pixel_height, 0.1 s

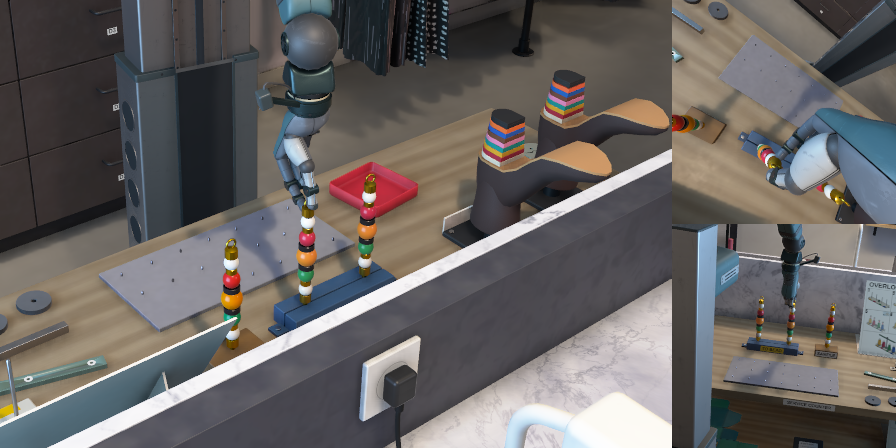R -9 848 1376, 29 80 -52, -38 59 71, 7, tips 15 31 124, 16 61 125, 6 45 63. Base. Camera 1048, 2 54 84, 100 -4 0

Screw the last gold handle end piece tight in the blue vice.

R306202200499500500508t500493500i500507500m500500503 B500500500
